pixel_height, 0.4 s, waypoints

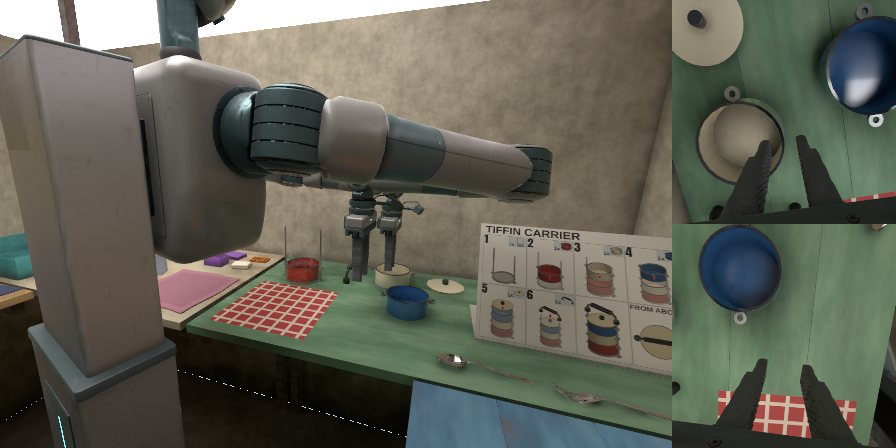R 70 309 781, 0 100 0, -38 0 -93, 42. L 183 348 958, 0 100 0, -35 0 -94, 32. Base. Camera 437, 0 22 98, 100 -2 0

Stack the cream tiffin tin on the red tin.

R359272128 L387277041 B500500500
